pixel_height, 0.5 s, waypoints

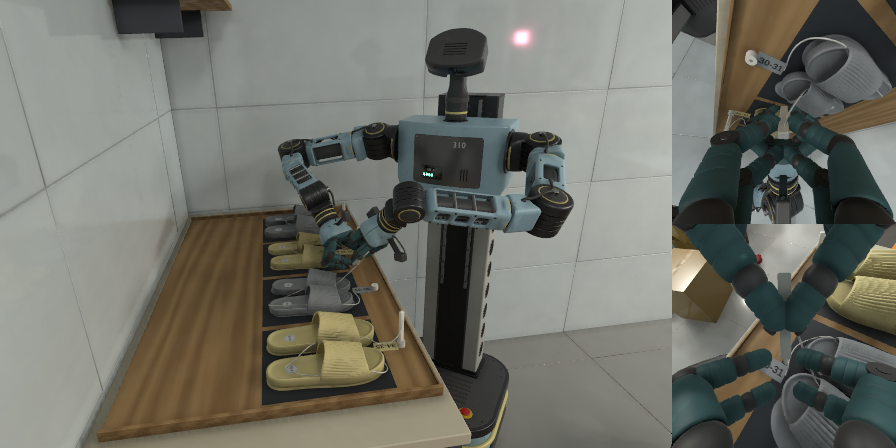R 29 519 1017, 45 70 -55, -78 1 -63, 20, tips 19 -18 109, 19 18 110, -19 16 109, -19 -16 109. L 46 456 993, -43 71 55, -78 0 -62, 3, tips 19 9 130, 19 -10 130, -19 -5 131, -19 4 132. Base. Camera 599, -1 37 93, 100 3 0

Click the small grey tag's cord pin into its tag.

R346262083500500500489t500506495i500490493m500492493r500508494 L359248142500500500497t500478488i500534477m500535473r500465472 B500500500
